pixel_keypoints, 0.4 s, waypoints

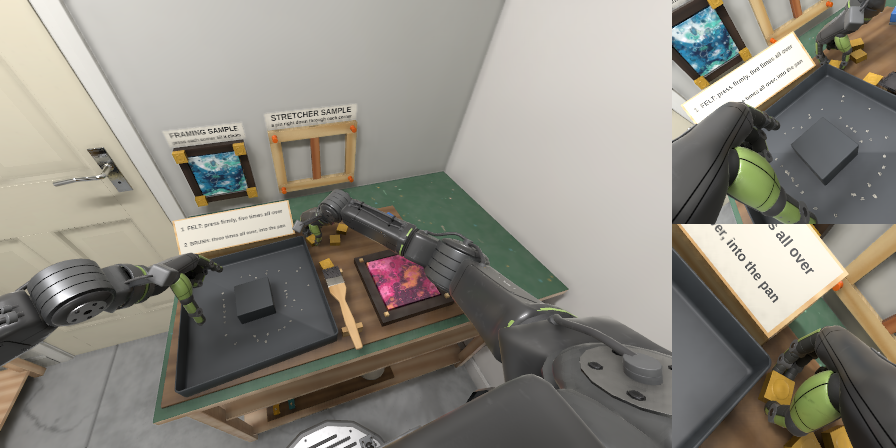R -75 44 809, -1 72 70, -60 -56 57, 27, tips 15 24 124, 24 65 125, 6 67 125, -10 40 64, -21 39 58. L -261 140 523, 30 67 68, 2 70 -71, 71, tips 16 12 123, 15 -106 124, 6 -44 74, -10 -40 67, -21 -39 60. Base. Camera 1429, 0 -71 -71

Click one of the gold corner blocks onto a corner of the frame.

R473470481479518488473509478t504537486i497481493m499483493r500500496l500500497 L331549500367629504381574496t500500500i500500500m500500500r500500500l500500500 B500500500
